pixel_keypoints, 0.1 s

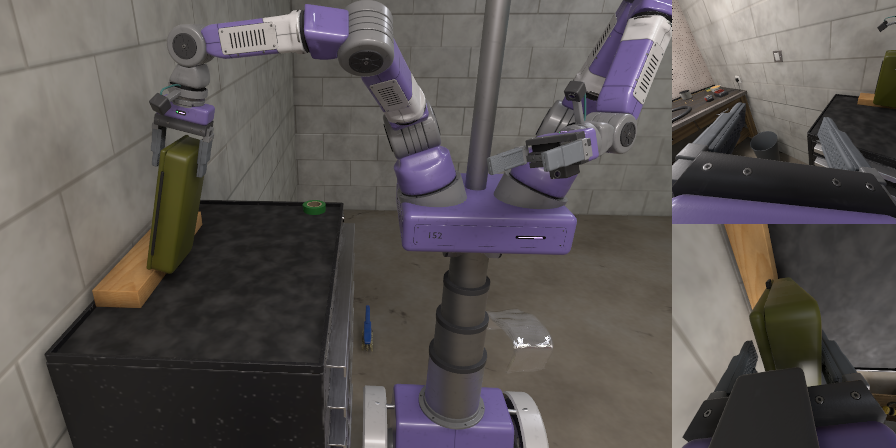R -302 -116 939, -24 88 42, 97 24 4, 76. L 284 -94 747, -84 29 -45, -48 -4 88, 94. Camera 536, 0 -91 -42

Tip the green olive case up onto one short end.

R351325503321406503366422503 L731382500
